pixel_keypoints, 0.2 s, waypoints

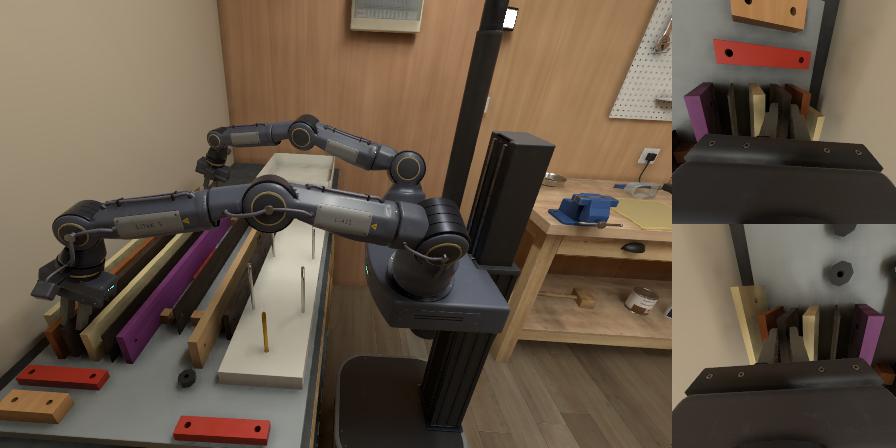R -483 -125 1217, -38 76 52, 92 36 15, 16. L -513 189 629, -38 85 37, -92 -36 -14, 16. Base. Camera 590, 4 -88 -47

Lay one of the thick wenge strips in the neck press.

R378408486369447487375450486 L238571472225640474241648473 B500500500
